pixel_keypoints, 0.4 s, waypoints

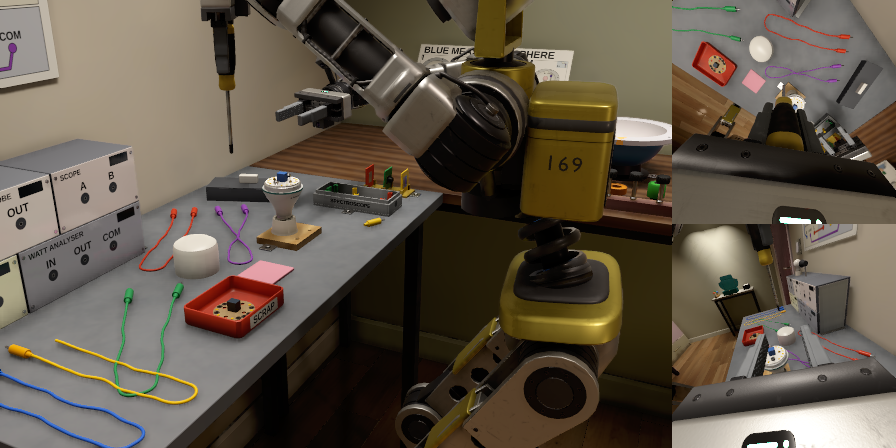R -85 -207 1324, -60 37 -70, -80 -23 56, 46. L -184 -266 1134, 0 93 37, 1 -37 93, 31. Base. Camera 496, -1 -93 -36

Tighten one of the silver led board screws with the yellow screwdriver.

R493317500 L422175535426282521424285547 B500500500
